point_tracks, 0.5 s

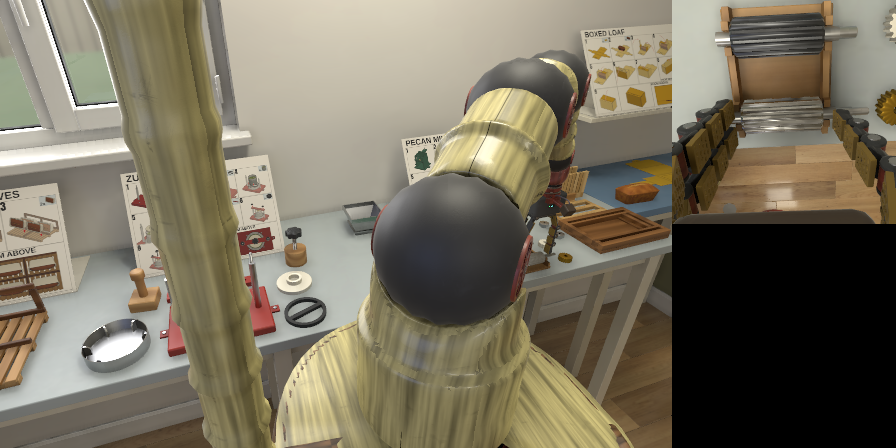R 542 74 1148, 4 87 49, 95 -18 24, 86. Base. Camera 690, -4 -88 -48
0: (541.1, 211.2, 1.090)
1: (516.1, 253.7, 1.136)
2: (548.6, 246.3, 1.161)
base: (0.000, 0.000, 0.000)

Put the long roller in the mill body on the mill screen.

0: (540.8, 211.1, 1.090)
1: (519.4, 252.9, 1.138)
2: (544.9, 247.1, 1.158)
